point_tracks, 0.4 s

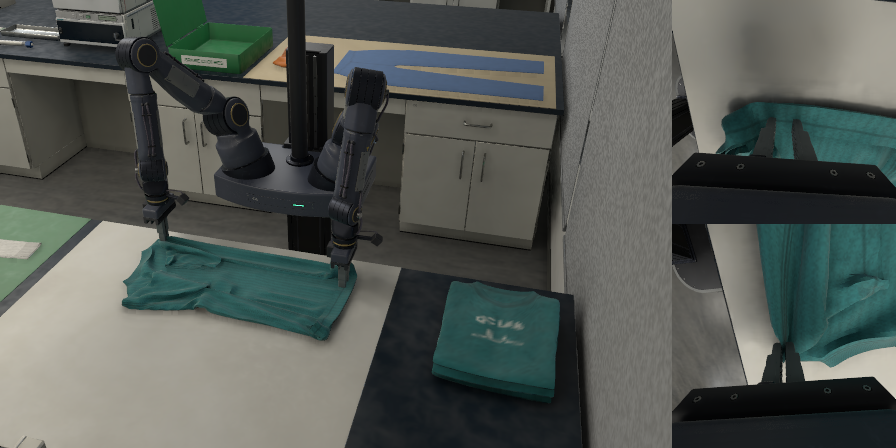R -514 35 2011, 0 84 54, -26 52 -82, 4. L 21 153 1847, -1 85 53, -26 51 -82, 20. Base. Camera 1128, 0 -85 -53
0: (157.3, 200.0, 1.947)
1: (164.8, 232.5, 2.021)
2: (161.0, 236.8, 2.001)
10: (343.5, 242.5, 1.784)
11: (340.9, 283.2, 1.831)
12: (344.6, 274.7, 1.864)
base: (0.000, 0.000, 0.000)

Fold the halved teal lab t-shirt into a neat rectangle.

0: (153.8, 199.3, 1.949)
1: (161.1, 232.2, 2.021)
2: (157.9, 235.8, 2.005)
10: (343.6, 242.7, 1.784)
11: (341.0, 283.4, 1.831)
12: (344.7, 274.9, 1.864)
